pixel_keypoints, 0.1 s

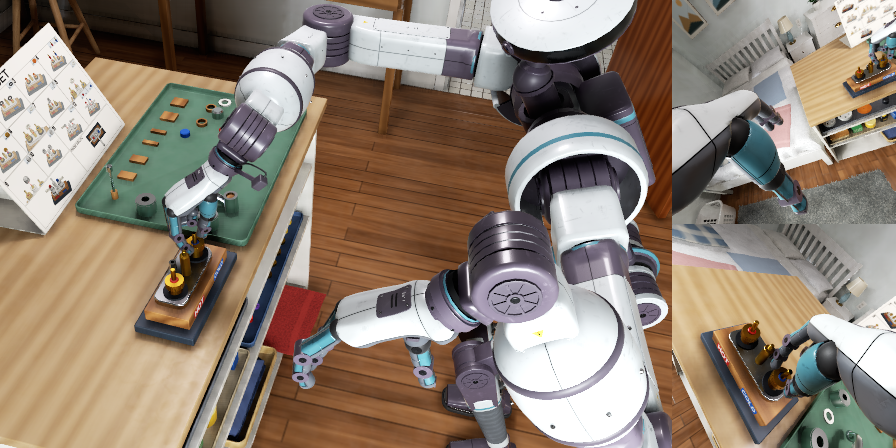R -278 29 1371, -6 72 69, -95 17 -26, 1, tips 3 42 154, 41 73 154, 9 55 87. L 39 176 837, -7 72 69, 100 9 0, 119, tips 21 14 152, 30 -130 154, 6 -130 154. Camera 1927, 6 -73 -68

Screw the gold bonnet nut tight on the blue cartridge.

R354452500362519499354521500t510506500i495492498m500500500 L542621500588725500474709500
